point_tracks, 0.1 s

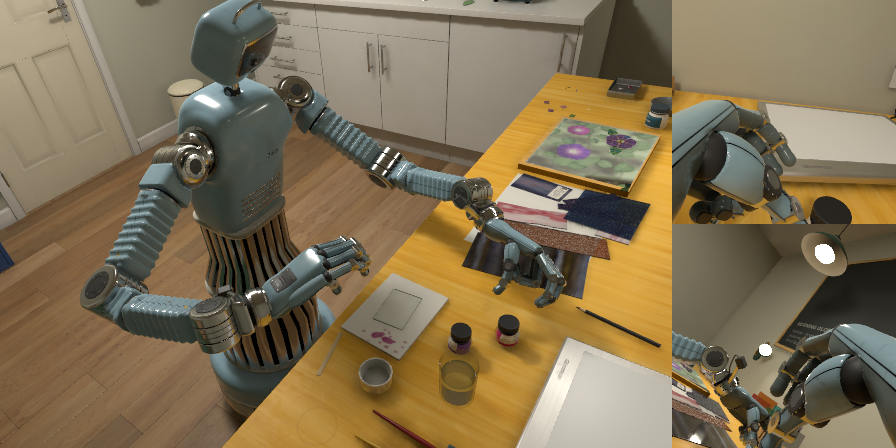R 16 94 888, 64 37 67, 61 -78 -14, 44, tips 16 60 127, 25 120 127, 6 120 127, -11 121 122, -28 124 106. L 364 138 975, -33 94 -9, -82 -23 53, 64, tips 16 -49 128, 26 -129 127, 6 -129 127, -10 -63 72, -20 -61 63. Camera 819, -10 -79 -61
0: (298.2, 252.9, 0.807)
1: (333.2, 288.4, 0.892)
2: (354.7, 261.2, 0.883)
3: (0.016, 0.060, 0.127)
4: (0.025, 0.120, 0.127)
5: (0.006, 0.120, 0.127)
6: (-0.011, 0.121, 0.122)
7: (-0.028, 0.124, 0.106)
10: (535.8, 235.5, 0.986)
11: (497.4, 286.0, 0.997)
12: (540.3, 299.0, 0.953)
13: (0.016, -0.049, 0.128)
14: (0.026, -0.129, 0.127)
15: (0.006, -0.129, 0.127)
16: (-0.010, -0.063, 0.072)
17: (-0.020, -0.061, 0.063)

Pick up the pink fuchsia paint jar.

0: (298.2, 252.9, 0.807)
1: (333.2, 288.5, 0.892)
2: (354.7, 261.3, 0.883)
3: (0.016, 0.058, 0.127)
7: (-0.027, 0.124, 0.106)
10: (535.1, 239.3, 0.987)
11: (496.7, 289.8, 0.998)
12: (539.7, 303.0, 0.954)
15: (0.006, -0.130, 0.127)
